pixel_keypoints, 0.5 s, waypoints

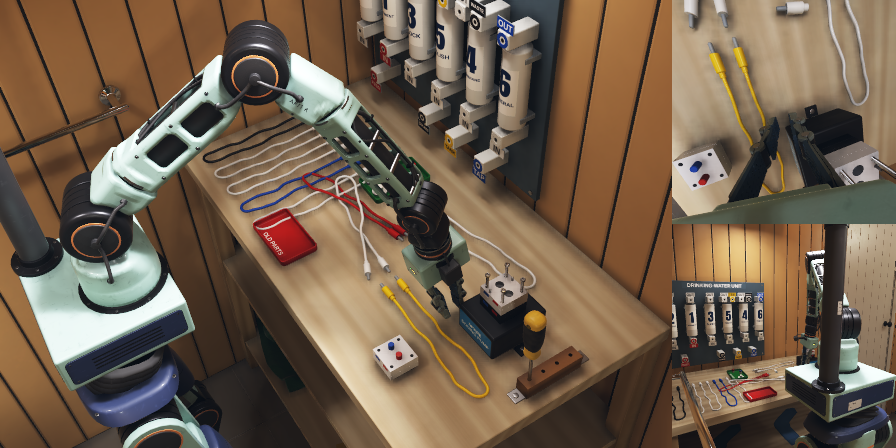R 208 144 1452, 26 60 75, 82 -55 15, 20. Base. Camera 2037, -9 -71 -70

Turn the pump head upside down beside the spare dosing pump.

R601572510603634510621616510 B500500500
